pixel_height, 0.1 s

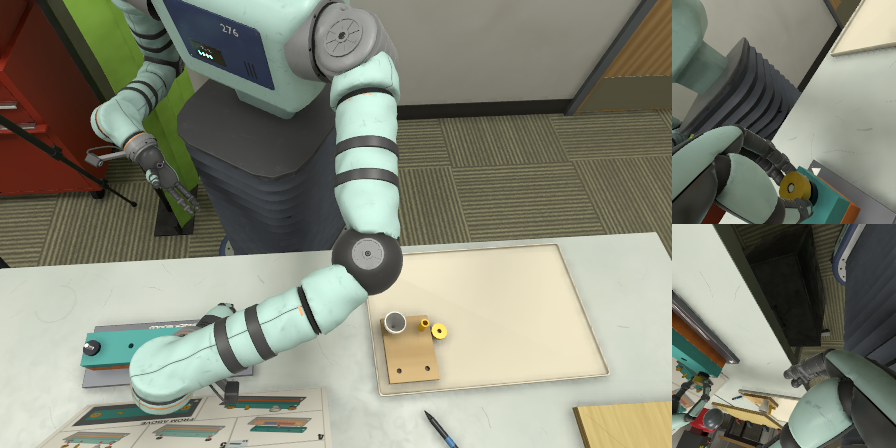R -289 659 431, 56 -24 -79, 42 91 1, 81, tips 13 -10 103, 18 89 104, 3 90 105. L -164 706 181, -1 100 1, -21 1 -98, 24, tips 14 -20 105, 18 -56 106, 4 -56 105. Base. Camera 792, 3 87 50, 100 -3 0

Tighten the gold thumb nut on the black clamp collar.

R174196133500500500500 L227334087499531498485t499496499i500502499m500499500 B500500500
